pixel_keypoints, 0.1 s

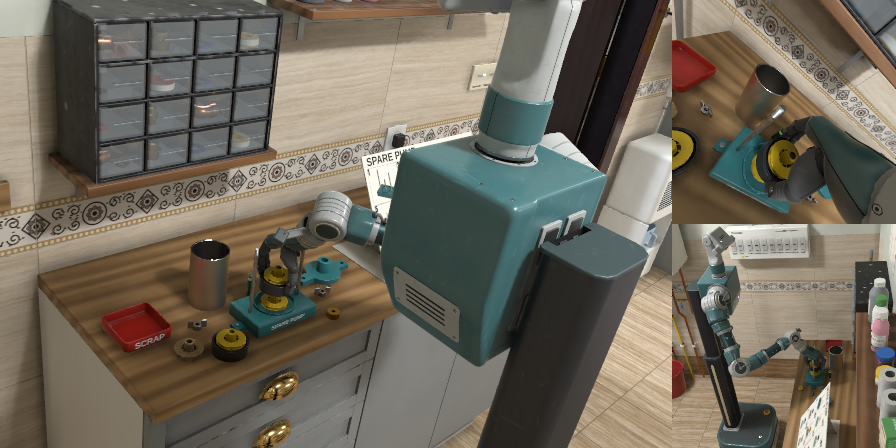R -119 110 1417, -15 86 48, -67 -45 59, 65, tips 16 7 124, 23 87 125, 6 87 125, -10 43 56, -22 42 51. Base. Camera 1721, 15 -87 -47

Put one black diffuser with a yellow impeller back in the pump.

R448508502451596505430571499t500524497i500488500m500488498r500500500l501499501 B500500500
